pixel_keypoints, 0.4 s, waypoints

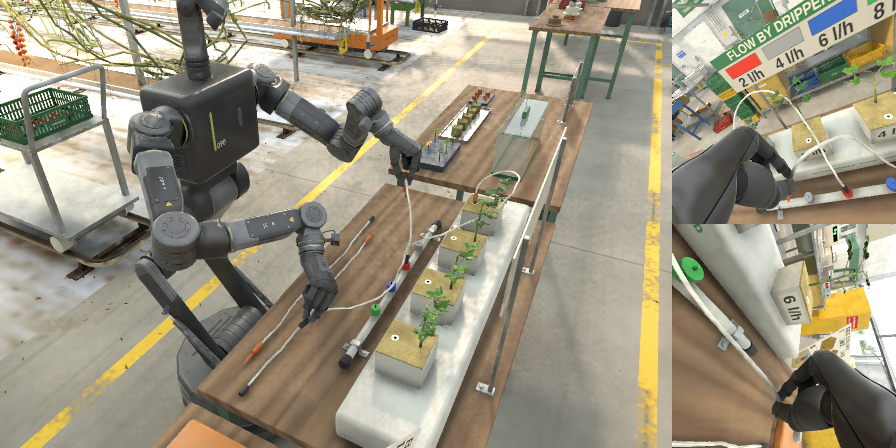R -59 206 1143, -40 91 8, 69 36 -62, 0, tips 15 39 125, 16 57 127, 6 44 68, -10 41 61, -22 40 55. L 182 -116 1329, 6 91 41, -97 -3 22, 0, tips 15 -39 125, 16 -56 126, 7 -44 68, -10 -41 60, -22 -40 55. Base. Camera 917, -1 -83 -56

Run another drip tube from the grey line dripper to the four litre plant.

R485498405478569447485578440t501510497i502489496m500500500r500500500l500500500 L568377470563449455571449456t501491497i501510497m500500500r500500500l500500501 B500500500
